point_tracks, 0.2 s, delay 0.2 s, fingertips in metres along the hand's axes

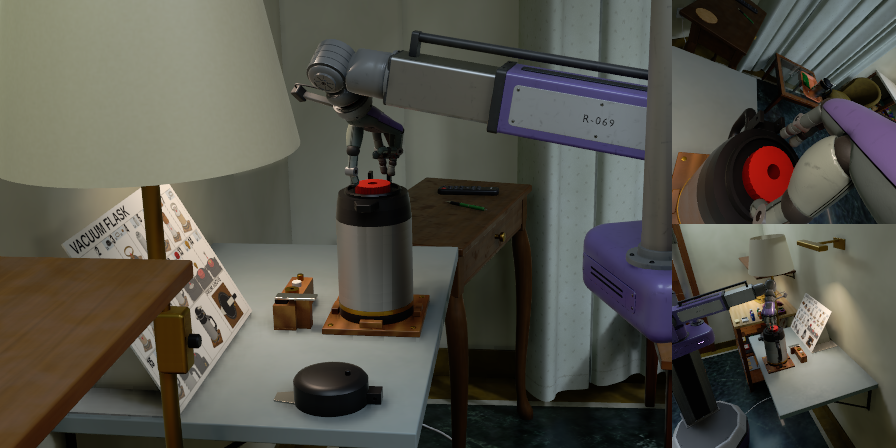R 62 -87 1801, 4 96 29, 64 -25 72, 73, tips 17 3 122, 23 92 122, 6 91 123, -8 31 78, -18 32 69. Base. Camera 694, -4 -96 -28
0: (368.8, 103.2, 1.767)
1: (354.0, 178.0, 1.768)
2: (387.5, 166.6, 1.835)
3 thumb: (0.017, 0.003, 0.122)
4 index: (0.023, 0.092, 0.122)
5 middle: (0.006, 0.091, 0.123)
6 ring: (-0.008, 0.031, 0.078)
7 little: (-0.018, 0.032, 0.069)
base: (0.000, 0.000, 0.000)

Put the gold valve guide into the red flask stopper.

0: (368.3, 96.6, 1.763)
1: (354.6, 171.2, 1.766)
2: (386.2, 160.6, 1.830)
3 thumb: (0.015, 0.006, 0.122)
4 index: (0.024, 0.089, 0.122)
5 middle: (0.006, 0.089, 0.123)
6 ring: (-0.009, 0.031, 0.078)
7 little: (-0.018, 0.032, 0.071)
